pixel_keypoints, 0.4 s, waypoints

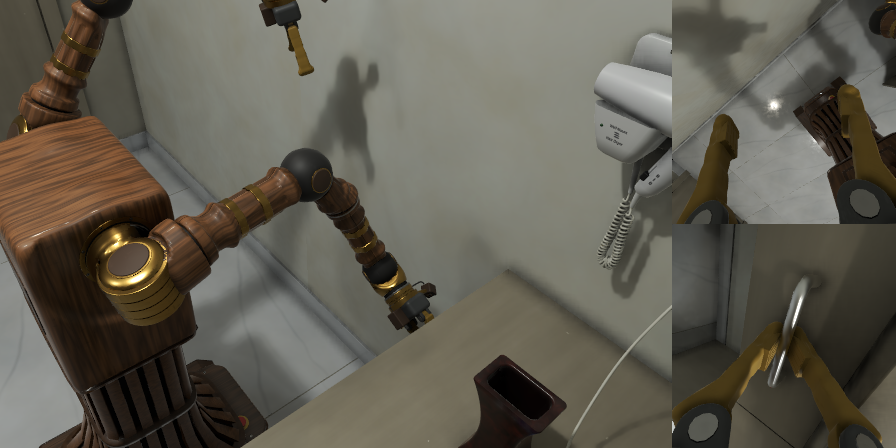R 211 258 1175, 58 80 -17, 31 -41 -86, 2. L -72 -339 1185, 24 70 67, 23 63 -74, 100. Camera 996, 0 -76 -65

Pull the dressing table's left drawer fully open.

R519554576550623575553620580 L445164500
